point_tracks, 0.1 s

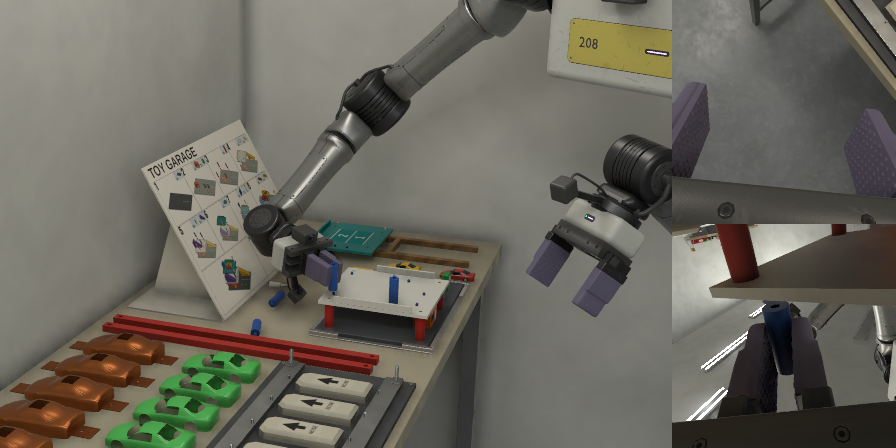R -11 82 1738, 65 41 -64, 75 -19 64, 14. L 283 77 1258, -55 83 6, -36 -29 89, 94. Base. Camera 724, 2 -95 -31
0: (285.2, 241.8, 1.815)
1: (321.3, 273.3, 1.727)
2: (336.2, 268.9, 1.749)
10: (618.2, 204.5, 1.251)
11: (538.9, 270.0, 1.308)
12: (590.4, 302.3, 1.207)
base: (0.000, 0.000, 0.000)

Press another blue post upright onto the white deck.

0: (285.1, 241.8, 1.815)
1: (324.2, 272.6, 1.732)
2: (333.0, 270.0, 1.745)
10: (618.2, 204.8, 1.251)
11: (539.0, 270.3, 1.308)
12: (590.4, 302.5, 1.207)
